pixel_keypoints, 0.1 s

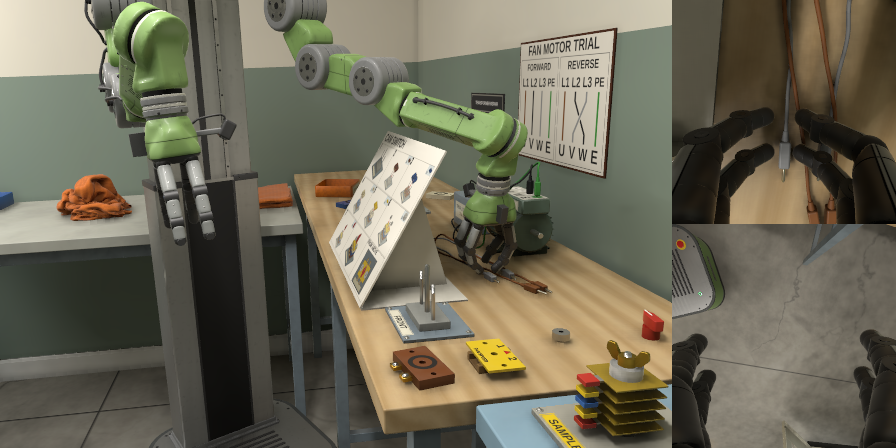R -209 1 802, 13 97 20, 36 14 -92, 126, tips 18 -74 147, 18 74 147, -18 74 147, -18 -74 147. L 287 75 1113, -1 91 41, 96 -11 26, 17, tips 18 16 146, 18 -16 147, -18 -16 147, -18 17 147. Base. Camera 381, -4 -97 -24

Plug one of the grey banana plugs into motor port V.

R335372500r500500500 L652473500655555500635559499t500500500i500499500m500500500r500500500 B500500500
